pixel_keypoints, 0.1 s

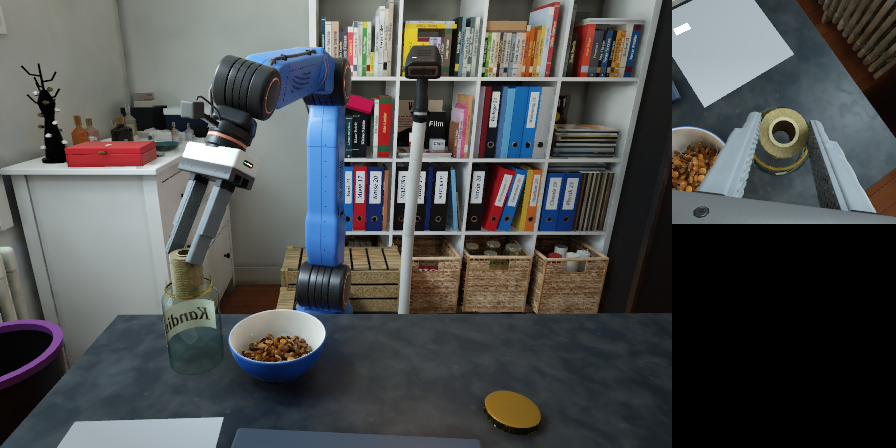R -228 42 664, -32 94 -11, -78 -20 60, 45. Camera 446, 0 -95 -32

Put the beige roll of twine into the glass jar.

R379448509362565513341550505
